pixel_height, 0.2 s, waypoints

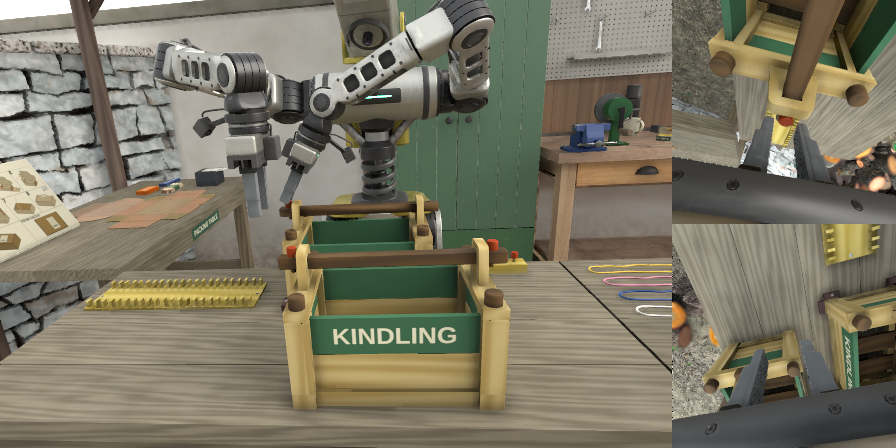R -141 177 698, 0 100 0, 10 0 100, 37. L -118 210 900, -48 88 4, -10 0 -100, 24. Base. Camera 433, -2 30 95, 100 7 0

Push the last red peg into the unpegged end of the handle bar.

R258205256 L295186240499507498500 B500500500
